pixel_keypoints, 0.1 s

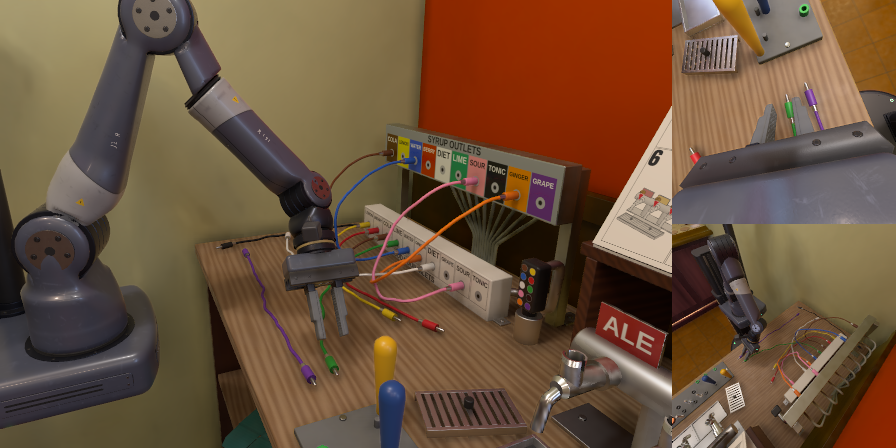R -7 163 734, 20 94 -29, -94 10 -32, 25. Base. Camera 1335, 0 -95 -32

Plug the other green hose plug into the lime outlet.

R480547502508653502481661502 B500500500
